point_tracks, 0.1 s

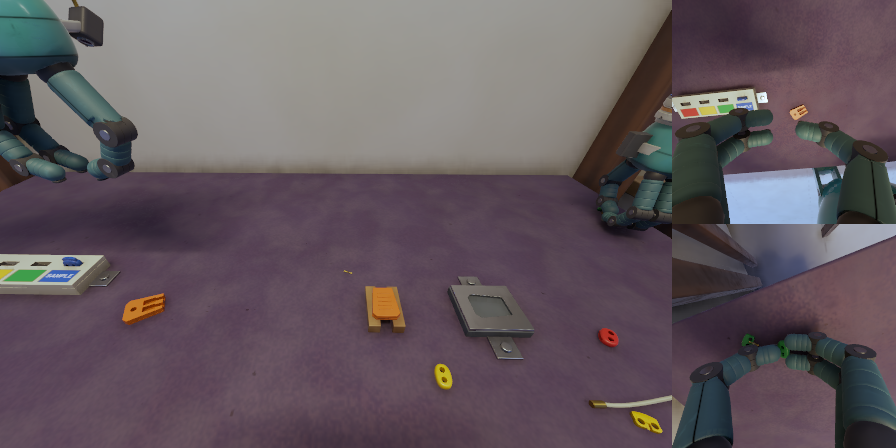R 437 -7 407, -1 81 59, -30 56 -77, 4, tips 0 -12 129, 12 9 130, -12 8 130. L -235 -44 243, 1 82 58, 98 10 -15, 22, tips 0 20 129, 12 -19 130, -12 -19 130. Base. Head 0 36. Camera 240, 0 -81 -59
0: (668.1, 144.1, 0.337)
1: (606.1, 214.9, 0.416)
2: (614.0, 223.0, 0.398)
3: (0.000, -0.012, 0.129)
4: (0.012, 0.009, 0.130)
5: (-0.012, 0.008, 0.130)
10: (-12.9, 13.5, 0.173)
11: (106.1, 178.3, 0.240)
12: (69.0, 175.2, 0.246)
13: (0.000, 0.020, 0.129)
14: (0.012, -0.019, 0.130)
15: (-0.012, -0.019, 0.130)
base: (0.000, 0.000, 0.000)
head: (0.001, 0.629)

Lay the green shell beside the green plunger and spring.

0: (665.7, 147.1, 0.339)
1: (605.0, 217.5, 0.417)
2: (611.8, 224.5, 0.402)
3: (0.000, -0.009, 0.128)
4: (0.012, 0.007, 0.129)
5: (-0.012, 0.006, 0.129)
10: (-12.3, 13.7, 0.173)
11: (106.5, 178.3, 0.240)
12: (69.1, 175.2, 0.246)
13: (0.000, 0.021, 0.128)
head: (0.000, 0.626)
